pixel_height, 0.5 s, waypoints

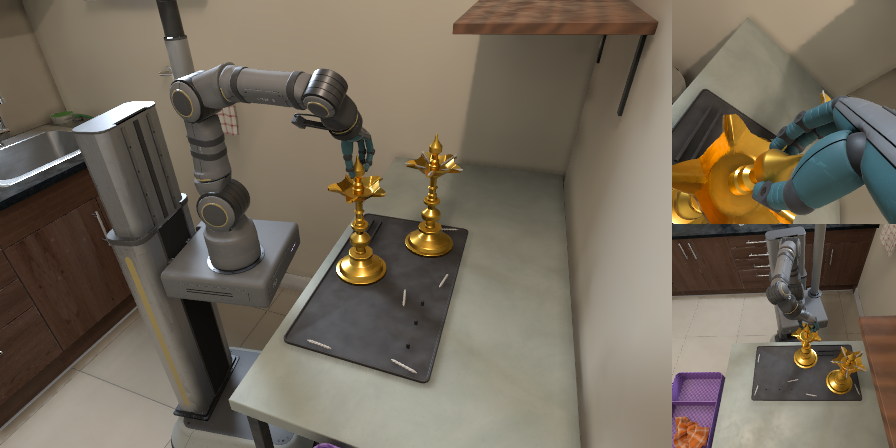R 23 386 810, 0 100 0, 60 0 80, 27, tips 13 19 105, 20 59 105, 6 59 105. Base. Camera 660, -3 54 84, 100 6 0

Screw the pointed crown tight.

R357168275501638499481t501512498i500494499m500494499 B500500500
